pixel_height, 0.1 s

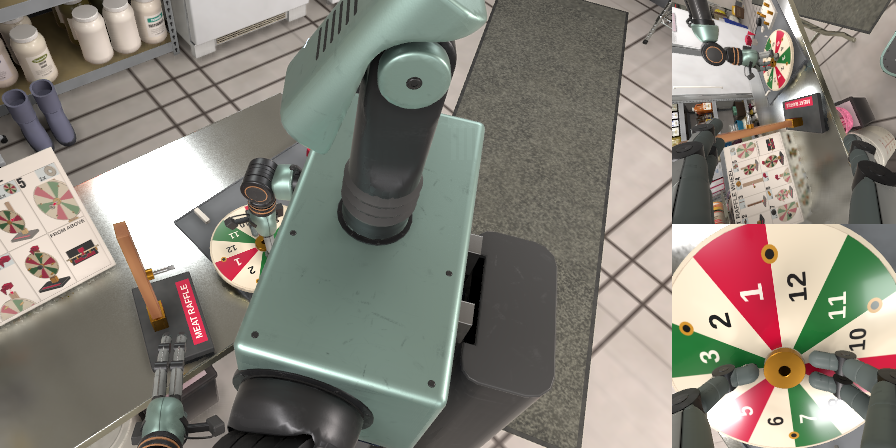R -86 1091 707, 0 100 0, -40 0 92, 47, tips 0 -33 130, 12 31 130, -12 32 130. L -188 879 302, -7 57 82, 5 82 -57, 126, tips 0 75 145, 12 -74 147, -12 -74 147. Base. Camera 1127, 6 81 58, 100 -8 0

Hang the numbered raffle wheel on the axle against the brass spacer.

R263244034500500500493t500504500i500495501m500495501 L176380247 B500500500
